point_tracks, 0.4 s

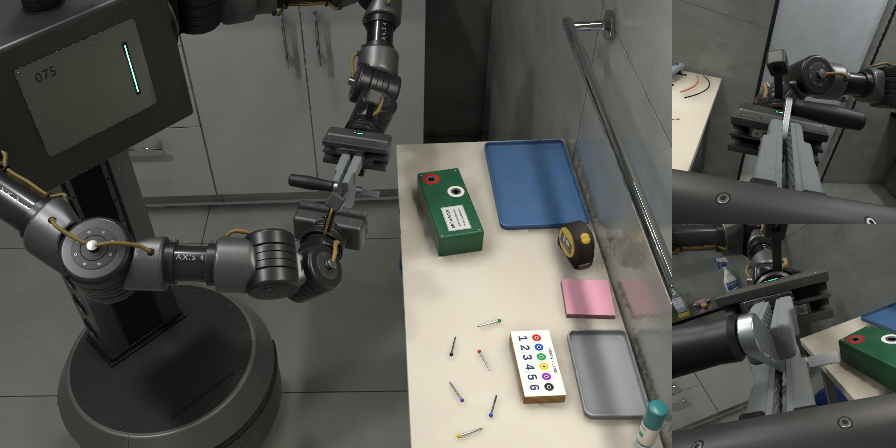R 19 -59 1253, 28 -64 72, 96 17 -22, 6. L 10 -68 1209, -27 64 -72, -96 -17 22, 5. Camera 961, -7 -73 -68
0: (325.8, 234.1, 1.167)
1: (338.8, 186.5, 1.256)
2: (353.5, 188.9, 1.251)
10: (359.7, 139.9, 1.296)
11: (333.8, 180.1, 1.212)
12: (348.8, 182.5, 1.206)

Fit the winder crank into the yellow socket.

0: (325.6, 233.9, 1.167)
1: (340.1, 186.5, 1.255)
2: (351.9, 188.4, 1.251)
10: (359.7, 139.8, 1.296)
11: (326.2, 178.9, 1.215)
12: (356.6, 183.6, 1.204)
